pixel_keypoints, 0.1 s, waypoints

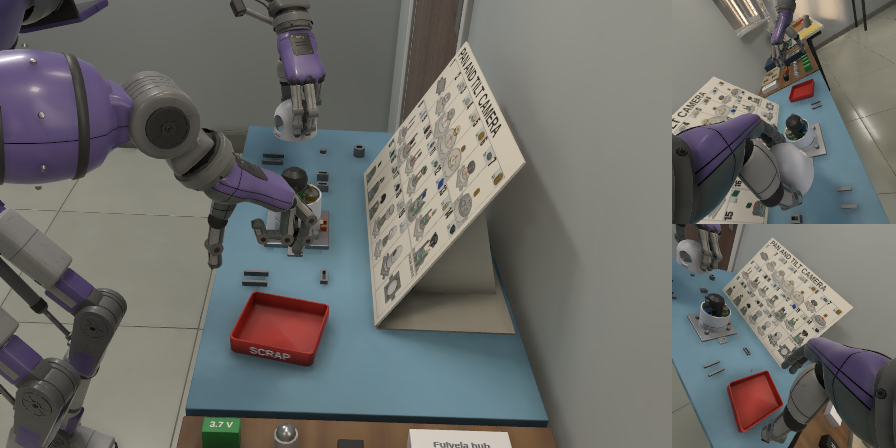R -94 30 819, -6 83 55, 90 -19 38, 84, tips 16 -3 124, 24 96 125, 6 96 125, -10 40 66. L -68 -175 1152, -5 83 55, -37 -53 76, 61, tips 15 -9 124, 24 -85 125, 6 -86 125, -10 -43 55. Base. Camera 633, 6 -83 -55

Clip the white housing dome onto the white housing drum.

R420403501376550499462522502t500499500i500500500m500500500r500500500 L462238459458335458462361462t503470495i499516499m500515497r500500500 B500500500
